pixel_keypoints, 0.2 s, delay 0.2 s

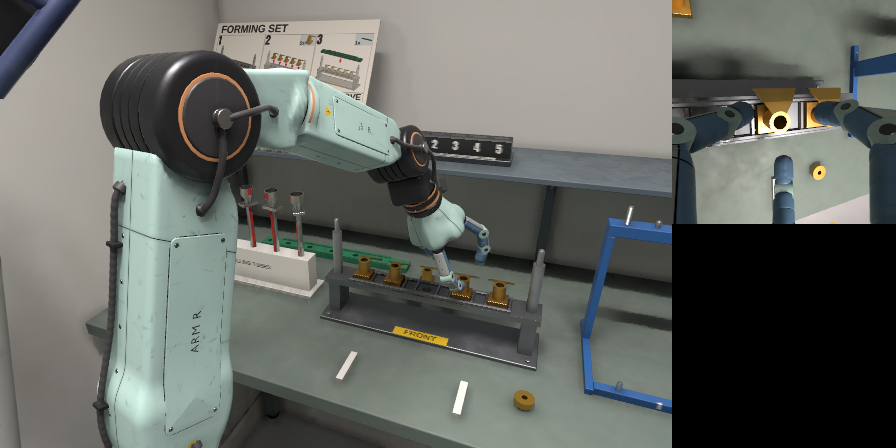R 214 74 792, 51 69 52, 58 17 -79, 56, tips 0 -36 146, 31 18 147, -31 18 147. Base. Camera 558, -3 -91 -42

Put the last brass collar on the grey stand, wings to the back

R581474556588539549622547565t500501500i500500500m501500500 B500500500
